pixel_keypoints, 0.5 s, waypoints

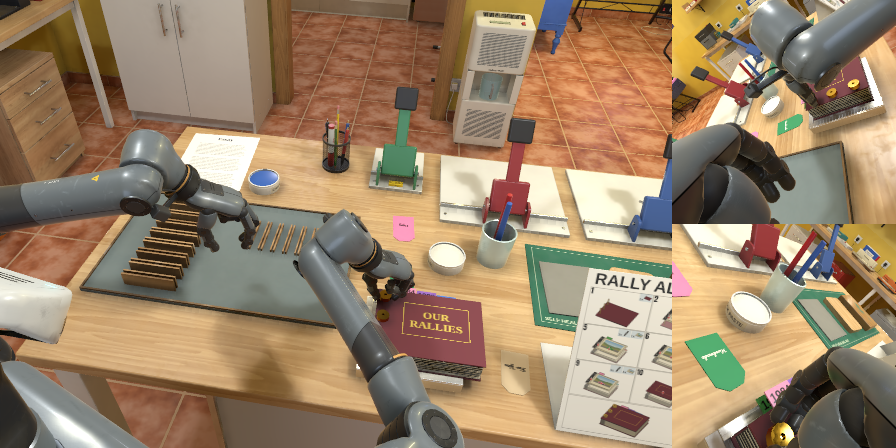R 99 137 1033, -5 76 65, 95 -16 26, 18, tips 16 29 123, 25 63 124, 6 65 125, -13 42 57. L -196 33 939, -3 75 66, -94 20 -27, 37, tips 16 -20 123, 26 -74 125, 6 -73 124, -13 -40 66. Base. Camera 870, 3 -76 -65

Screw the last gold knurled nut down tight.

R553534500536600500558597498t500496500i500505501m500505499r500500500 L386448500378530500408521500t500501500i500500500m500500500r500500500 B500500500
